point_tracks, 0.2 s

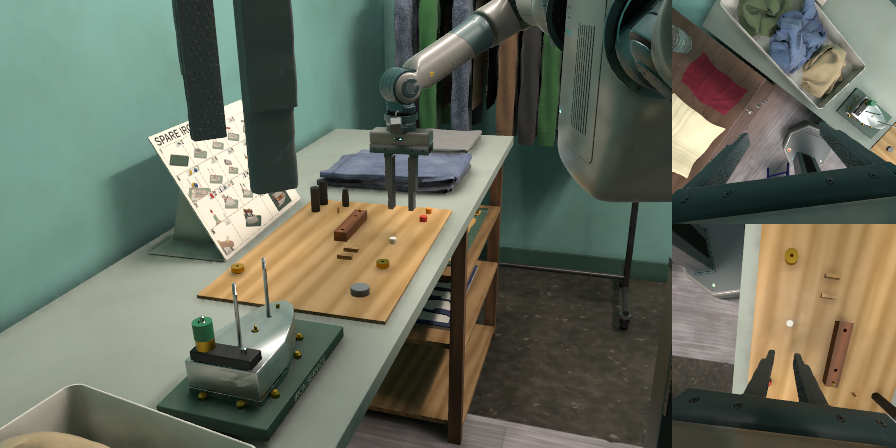R 146 -45 1478, 4 94 35, -93 -9 35, 34. L -62 -51 409, 4 93 36, -41 -31 86, 128. Base. Camera 565, -4 -93 -35
0: (400.4, 149.8, 1.436)
1: (412.8, 203.5, 1.469)
2: (389.2, 201.7, 1.488)
10: (213.1, -73.1, 0.367)
11: (204.6, 119.5, 0.473)
12: (274.8, 169.3, 0.346)
base: (0.000, 0.000, 0.000)

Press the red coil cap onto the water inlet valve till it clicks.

0: (416.4, 149.9, 1.491)
1: (428.0, 201.6, 1.524)
2: (405.0, 199.8, 1.543)
10: (212.6, -72.9, 0.366)
11: (204.3, 119.7, 0.472)
12: (274.5, 169.6, 0.346)
